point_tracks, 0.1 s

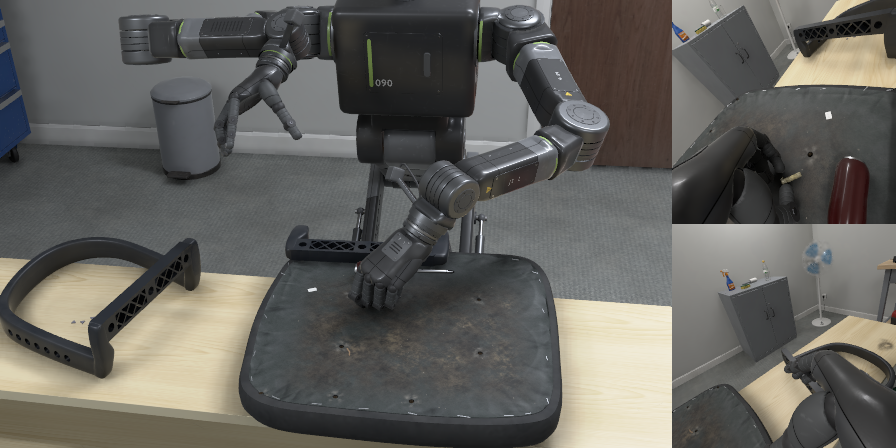R -123 -142 1392, 28 92 -28, -92 19 -33, 96, tips 15 -12 123, 21 106 124, 4 106 125, -13 107 122, -28 104 102. L 65 126 1348, -7 78 62, 79 -33 51, 6, tips 18 -32 107, 18 -63 108, 6 -43 74, -10 -40 66, -22 -39 59. Camera 1572, -4 -86 -50
0: (243.0, 74.8, 1.425)
1: (294.1, 132.3, 1.411)
2: (227.6, 142.9, 1.373)
3: (0.015, -0.012, 0.123)
4: (0.021, 0.106, 0.124)
5: (0.004, 0.106, 0.125)
6: (-0.013, 0.107, 0.122)
7: (-0.028, 0.104, 0.102)
10: (383.9, 244.5, 1.273)
11: (381.8, 298.2, 1.355)
12: (369.4, 304.4, 1.341)
13: (0.018, -0.032, 0.107)
14: (0.018, -0.063, 0.108)
15: (0.006, -0.043, 0.074)
16: (-0.010, -0.040, 0.066)
17: (-0.022, -0.039, 0.059)

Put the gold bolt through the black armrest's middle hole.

0: (243.1, 74.7, 1.425)
1: (294.1, 132.3, 1.411)
2: (227.6, 142.8, 1.373)
10: (383.8, 244.5, 1.273)
11: (380.4, 298.9, 1.353)
12: (370.9, 303.7, 1.343)
13: (0.018, -0.036, 0.107)
14: (0.019, -0.058, 0.108)
17: (-0.021, -0.039, 0.059)
